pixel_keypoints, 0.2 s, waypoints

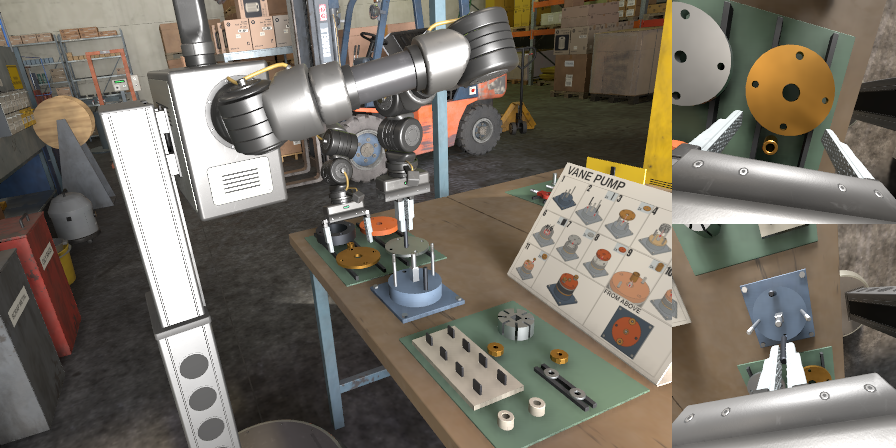R 158 2 1044, 11 93 36, -93 22 -29, 8. L 42 55 1311, 19 97 13, -93 22 -30, 110. Base. Camera 575, -11 -92 -37

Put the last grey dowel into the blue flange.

R563447535569517534561520536 L506466499 B500500500
